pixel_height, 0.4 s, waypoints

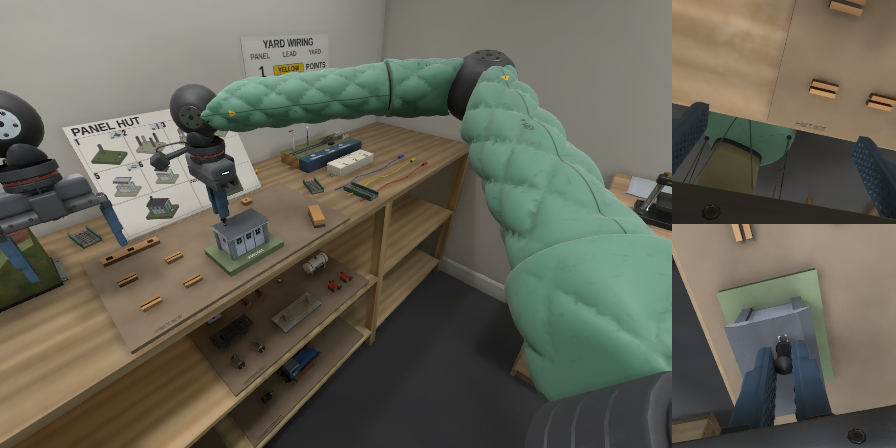R -250 344 554, -2 100 1, -74 -2 67, 14. L -418 321 374, 13 98 -12, 67 0 74, 110. Camera 481, 0 57 82, 100 -1 0

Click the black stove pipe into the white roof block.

R220210134500500500486 L078254161500501501500
